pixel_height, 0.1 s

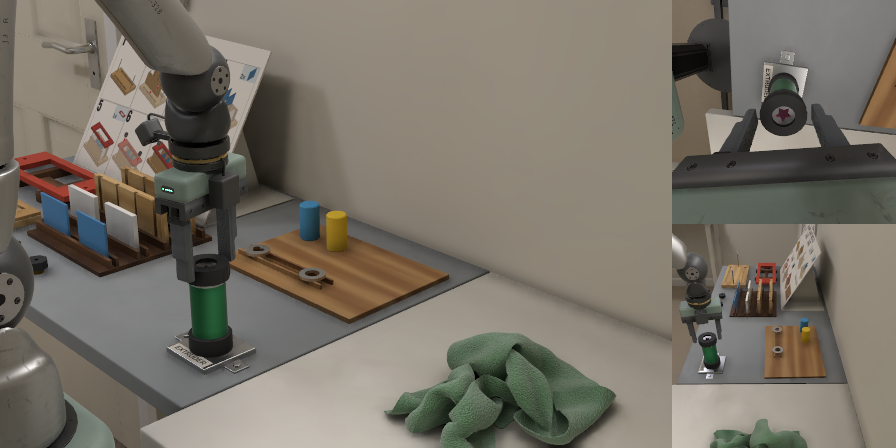R -157 494 1124, 0 100 0, 57 0 82, 64. Camera 619, 0 37 93, 100 1 0

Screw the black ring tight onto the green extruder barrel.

R206259125500448500500
